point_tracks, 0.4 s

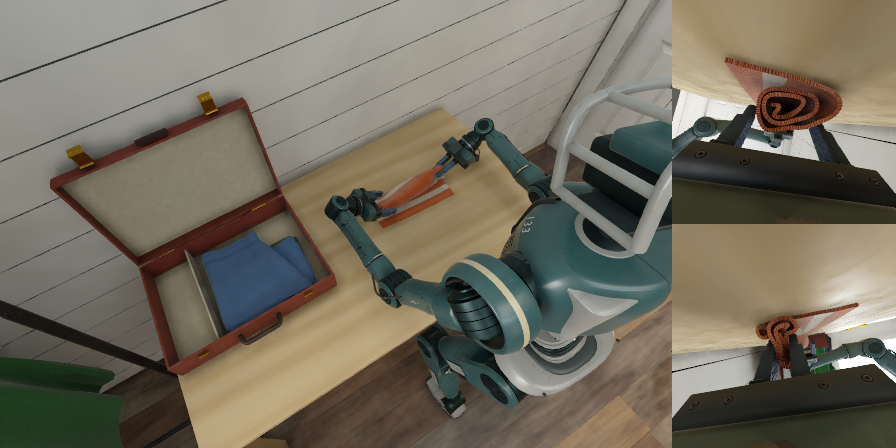R 360 -186 1241, -71 65 26, 48 72 -51, 15. L 169 -73 1177, 80 -12 59, -48 -72 51, 75. Base. Camera 1006, -9 -54 -84
0: (463.0, 146.8, 1.210)
1: (432.8, 167.6, 1.250)
2: (439.0, 173.9, 1.232)
10: (357.9, 204.5, 1.107)
11: (377.4, 192.0, 1.201)
12: (392.8, 211.3, 1.153)
base: (0.000, 0.000, 0.000)

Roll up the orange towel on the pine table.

0: (463.0, 147.1, 1.211)
1: (433.4, 168.4, 1.249)
2: (438.6, 173.8, 1.234)
10: (358.1, 206.6, 1.116)
11: (377.4, 194.0, 1.211)
12: (392.7, 213.3, 1.163)
